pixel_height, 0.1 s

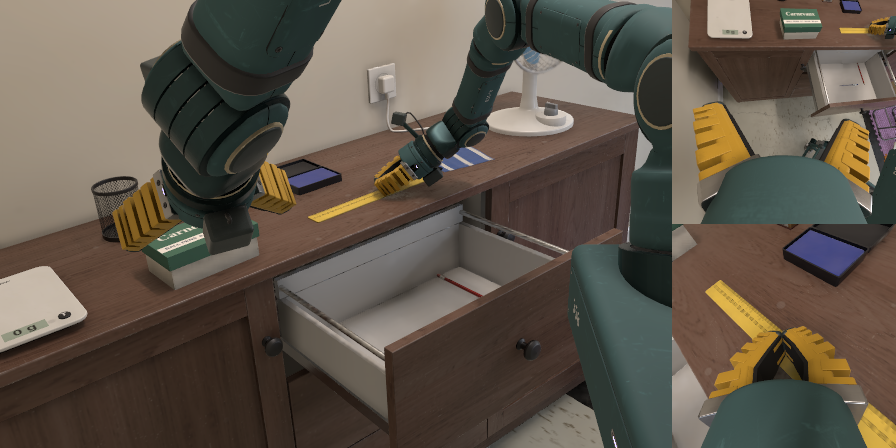R 52 502 1268, -82 57 5, 6 0 100, 0. L -131 234 547, -26 67 70, 93 -3 37, 87. Camera 734, -3 42 91, 100 8 0

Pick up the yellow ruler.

R385188225500512499500 L205215499500500500501
